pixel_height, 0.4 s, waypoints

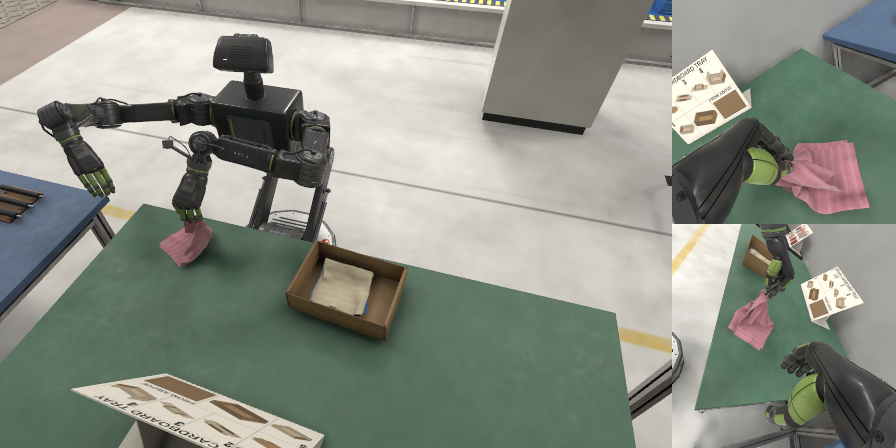R -710 834 954, 0 100 0, 68 0 -73, 59, tips 15 10 125, 21 84 126, 4 84 126, -12 85 121, -27 87 109. L -444 871 853, -15 99 5, 30 -1 95, 0, tips 13 -40 125, 20 -52 126, 4 -51 126, -12 -47 122, -28 -49 109. Base. Camera 1014, -1 73 68, 100 2 0

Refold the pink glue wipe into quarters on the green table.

R104183180500500500501t500500500i500500500m500500500r500500500l500500500 L194215152503502508500t503482493i499512495m500504497r500500500l500500500 B500500500
